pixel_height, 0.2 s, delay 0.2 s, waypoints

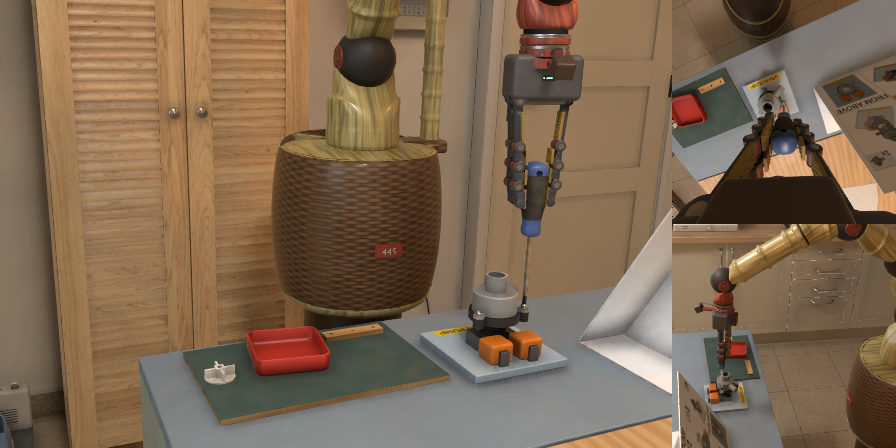R 270 204 969, 1 100 -2, 100 -1 7, 30. Base. Camera 445, 0 26 97, 100 -2 0

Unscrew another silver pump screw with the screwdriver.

R534185247500511500491 B501499500
